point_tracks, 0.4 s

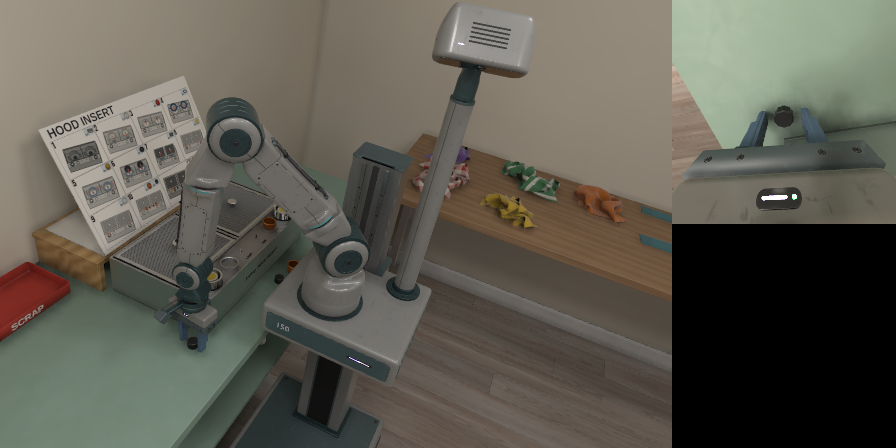R -349 284 1236, -16 82 55, -85 -39 34, 48. Base. Camera 1834, 16 -82 -56
0: (191.9, 303.5, 1.170)
1: (202.5, 346.2, 1.224)
2: (181.4, 333.2, 1.247)
base: (0.000, 0.000, 0.000)

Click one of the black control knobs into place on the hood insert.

0: (191.8, 303.6, 1.170)
1: (197.5, 343.3, 1.230)
2: (186.0, 336.2, 1.242)
